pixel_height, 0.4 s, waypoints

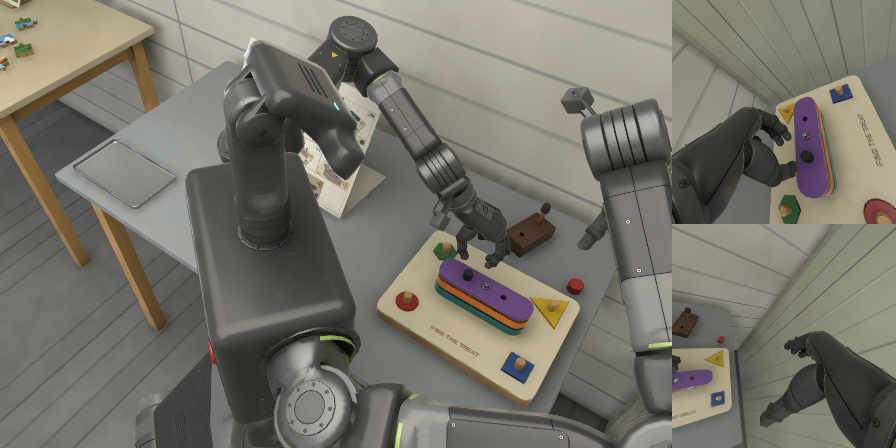R 387 551 461, 0 100 0, 96 0 28, 96, tips 15 -12 123, 21 106 124, 4 106 125, -13 107 122, -28 104 102. L 286 858 652, 1 100 -3, -96 1 28, 32, tips 15 -24 124, 24 -70 125, 7 -70 125, -10 -40 66, -22 -39 59. Base. Camera 1010, 1 76 65, 100 -1 0

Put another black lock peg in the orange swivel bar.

R625231459t500500500 L522214165501500501501t500500500i500500500m500500500r500500499l500500500 B500500500
